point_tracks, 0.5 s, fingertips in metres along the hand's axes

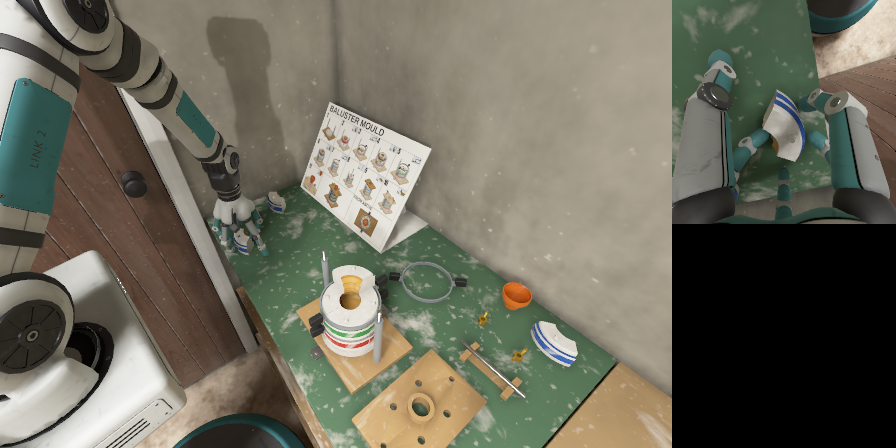R -267 41 914, 3 77 64, -79 -37 48, 133, tips 0 -95 146, 39 -13 147, 23 33 146, -53 72 147, -27 -9 146. Base. Camera 645, -6 -75 -66
0: (231.9, 203.5, 0.837)
1: (259.9, 248.5, 0.877)
2: (224.8, 227.2, 0.951)
3 thumb: (0.000, -0.095, 0.146)
4 index: (0.039, -0.013, 0.147)
5 middle: (0.023, 0.033, 0.146)
6 ring: (-0.053, 0.072, 0.147)
7 little: (-0.027, -0.009, 0.146)
base: (0.000, 0.000, 0.000)

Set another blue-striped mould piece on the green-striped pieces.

0: (231.9, 203.5, 0.837)
1: (259.0, 247.9, 0.879)
2: (225.5, 227.6, 0.949)
3 thumb: (0.000, -0.094, 0.145)
4 index: (0.029, -0.009, 0.147)
5 middle: (0.017, 0.024, 0.146)
7 little: (-0.018, -0.005, 0.148)
